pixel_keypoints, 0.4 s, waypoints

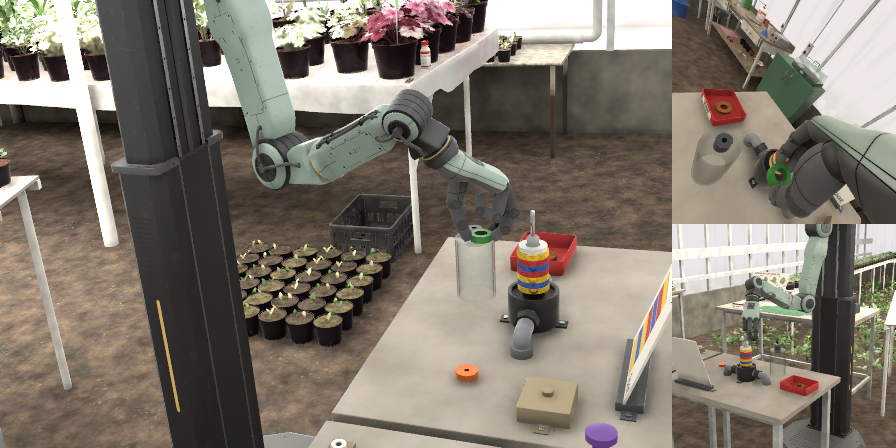R 260 11 1587, 9 92 37, 99 -11 5, 30, tips 19 30 148, 30 80 150, 7 79 150, -13 50 68. Base. Camera 815, -9 -92 -37

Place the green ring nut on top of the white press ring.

R671357483664458481682451487t501519495i499490497m500490497r500502499 B500500499
